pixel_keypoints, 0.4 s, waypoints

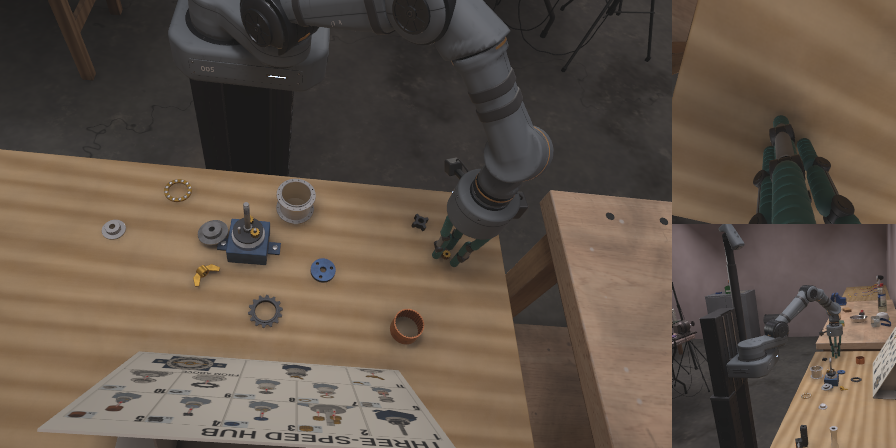R 213 54 912, -13 51 85, -40 76 -51, 27. Base. Camera 795, 12 -51 -85

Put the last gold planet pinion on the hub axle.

R633492501613531496608550505 B500500500
